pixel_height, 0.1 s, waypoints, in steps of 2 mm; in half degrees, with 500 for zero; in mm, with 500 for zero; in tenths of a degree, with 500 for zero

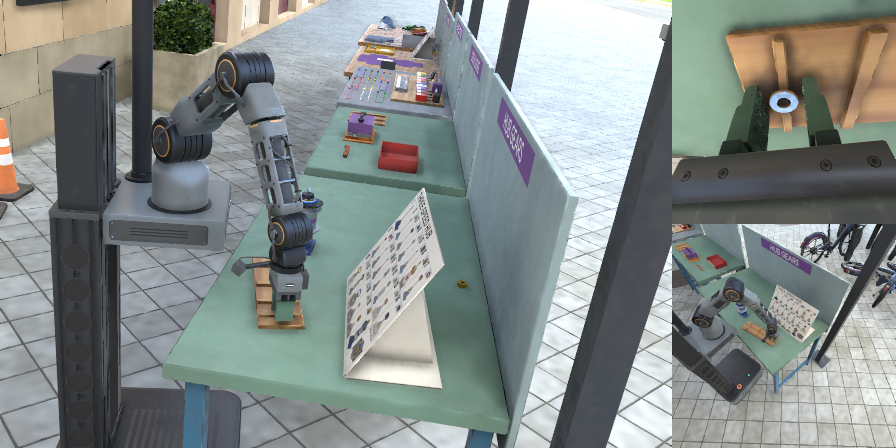R -34 739 1306, -1 100 0, -24 0 97, 33. Base. Camera 1617, 4 37 93, 99 -11 0

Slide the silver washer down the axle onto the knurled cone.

R282309439500500499495
